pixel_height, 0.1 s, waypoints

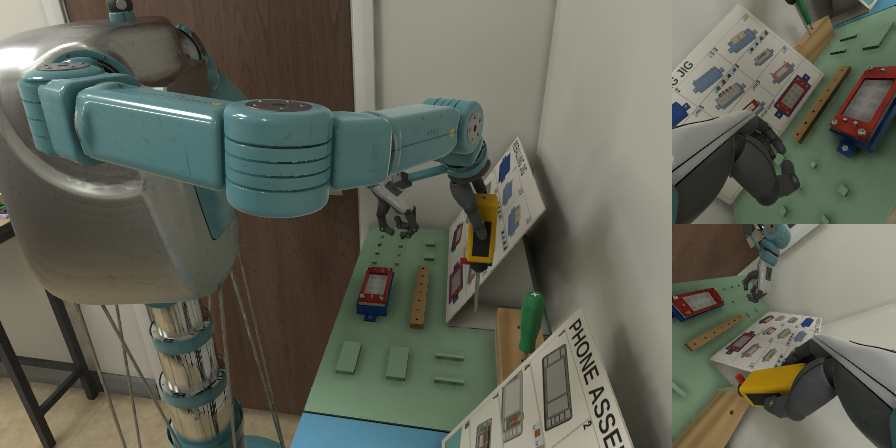R 212 360 695, 34 94 -9, 25 0 97, 36, tips 15 21 124, 20 71 125, 4 72 125. L 116 555 1022, 0 100 -1, -86 1 51, 5, tips 17 -32 107, 18 -61 107, 7 -44 74. Base. Camera 624, -3 45 89, 100 6 0

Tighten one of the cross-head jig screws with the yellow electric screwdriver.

R447219259500502501485t503530490i500480494m500488496 L397236070500500500501t500500500i500500500m500500500 B500500500
